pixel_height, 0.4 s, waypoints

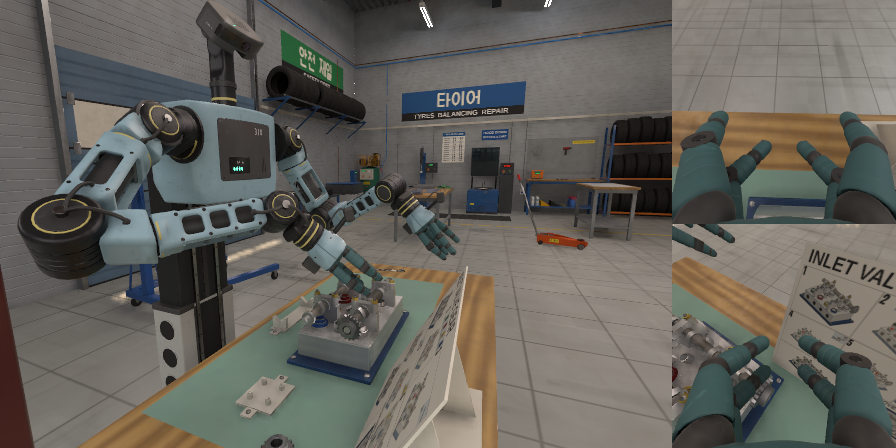R 58 223 649, 75 64 15, 18 1 -98, 29, tips 19 -23 131, 19 23 131, -19 23 131, -19 -23 131. L 292 218 866, 65 71 -26, -39 2 -92, 112, tips 19 66 131, 19 -66 131, -19 -22 132, -19 23 131. Base. Camera 463, 0 17 99, 100 1 0

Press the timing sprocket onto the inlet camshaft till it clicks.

R366277240499500500501t500500500i500500500m500500500r500500500 L447247245500500500500t500500499i500500500m500500500r500500500 B524456499
